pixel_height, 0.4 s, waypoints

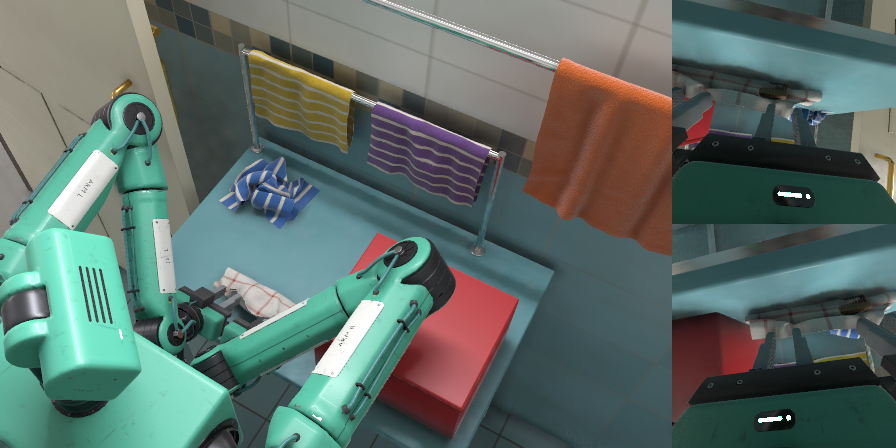R -124 1277 657, 44 57 70, -85 0 53, 25. L -230 1276 723, 44 57 70, -85 1 53, 26. Base. Camera 1328, -1 82 57, 100 1 0

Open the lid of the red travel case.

R278328057495500502500 L227295053500500499503 B500500500
